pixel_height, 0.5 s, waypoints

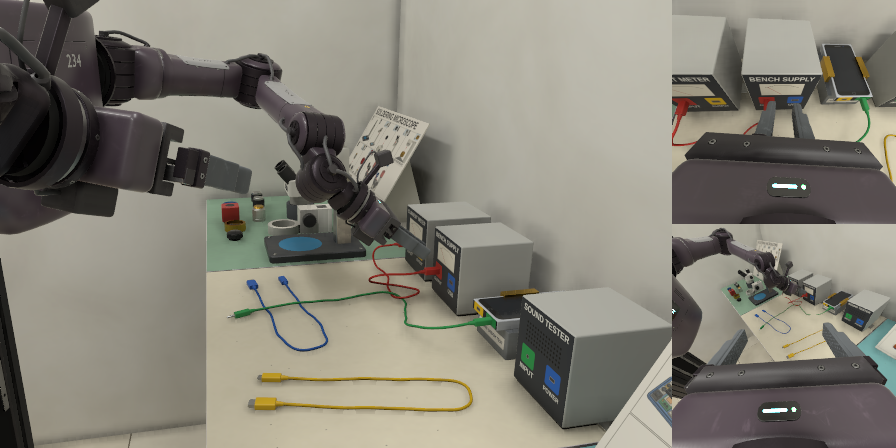R -133 96 463, 33 34 88, 93 7 -37, 110. L 143 325 913, 80 60 9, 10 0 -99, 24. Base. Camera 433, 0 30 96, 100 0 0

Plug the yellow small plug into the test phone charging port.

R174167337500500500500 L412233157500548496504 B500500500
